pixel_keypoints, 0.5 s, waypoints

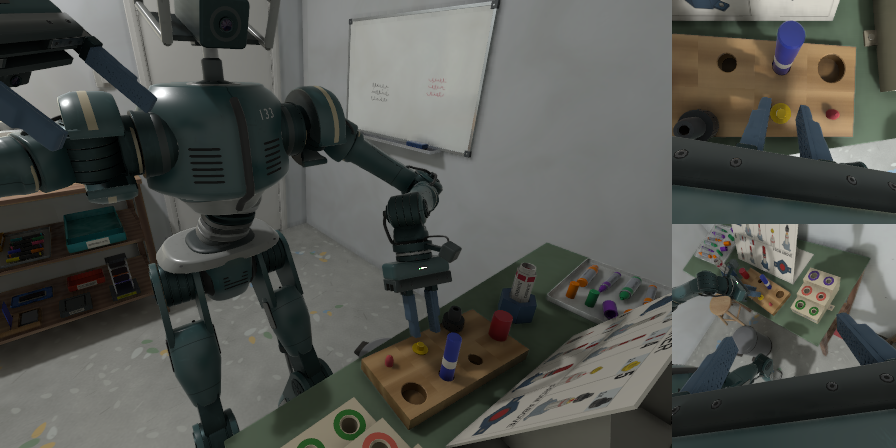R -223 -106 323, 72 64 26, -17 53 -83, 110. L 157 183 601, 14 99 -4, -94 12 -30, 29. Base. Camera 496, 2 -90 -43

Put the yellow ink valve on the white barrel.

L574575523 B500500500
